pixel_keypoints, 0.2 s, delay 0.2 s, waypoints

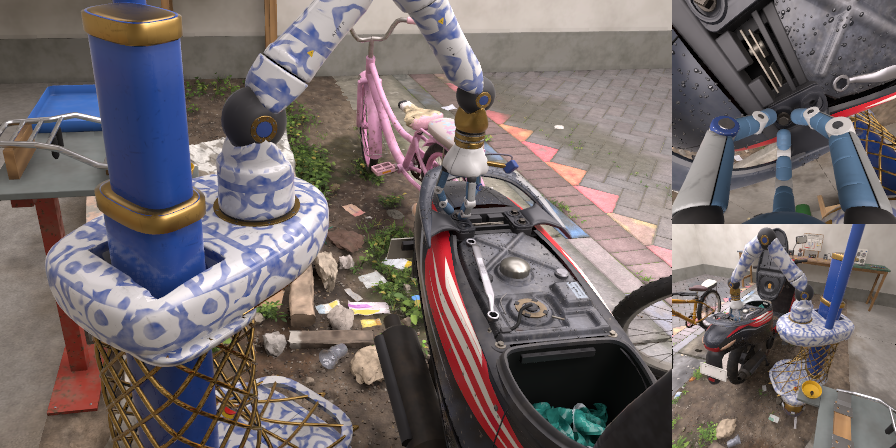R 260 -30 1406, -4 87 49, -75 30 -59, 20, tips 0 -18 146, 16 9 147, -16 9 147. Base. Camera 705, 3 -87 -49

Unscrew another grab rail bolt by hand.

R629402501626477498616482505t500505500i495497500m505498500 B500500500
